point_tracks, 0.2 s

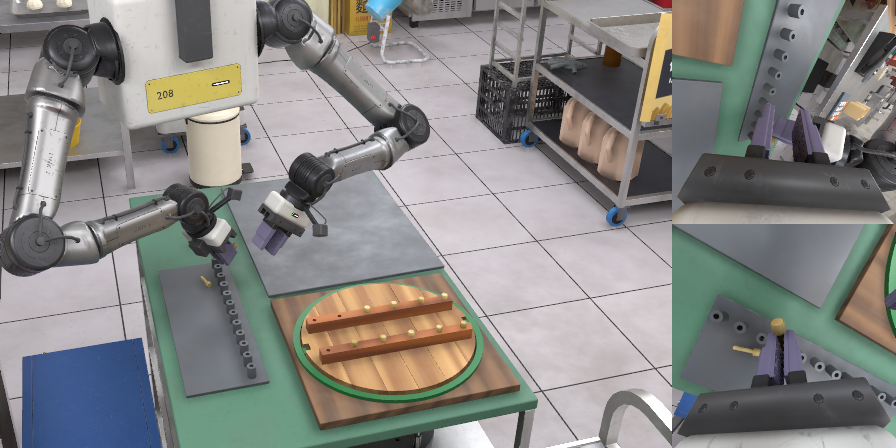R -236 67 1932, 40 62 68, 80 13 -59, 6. L -146 42 1872, -56 83 9, -64 -36 -68, 24. Base. Camera 1982, 1 -86 -51
0: (197.2, 219.4, 1.851)
1: (221.0, 253.1, 1.940)
2: (229.6, 254.8, 1.924)
10: (296.6, 195.4, 1.861)
11: (257.3, 239.3, 1.857)
12: (272.2, 246.6, 1.887)
base: (0.000, 0.000, 0.000)

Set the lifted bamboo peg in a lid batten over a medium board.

0: (204.3, 232.8, 1.809)
1: (237.9, 258.6, 1.898)
2: (243.0, 262.1, 1.884)
10: (296.5, 195.6, 1.861)
11: (257.2, 239.5, 1.857)
12: (272.1, 246.8, 1.887)
